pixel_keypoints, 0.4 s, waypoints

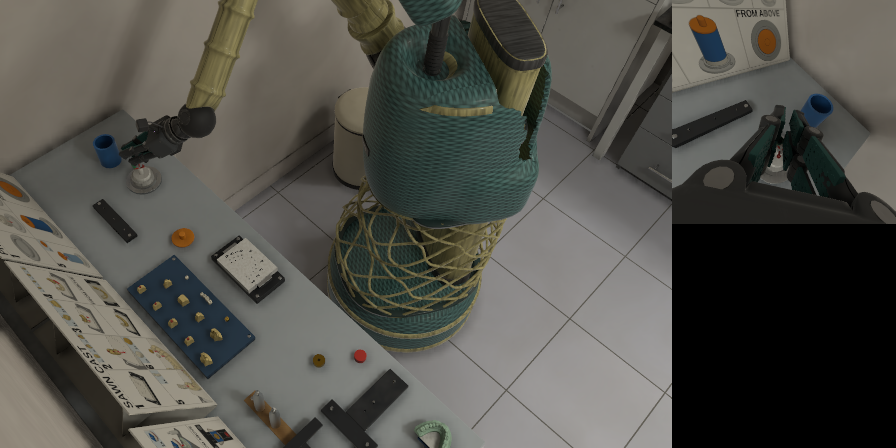R -507 -175 1606, -81 29 51, 7 -82 57, 9. Base. Camera 1361, 3 -57 -82

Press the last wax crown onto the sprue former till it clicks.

R333367503300398505302388502 B500500500
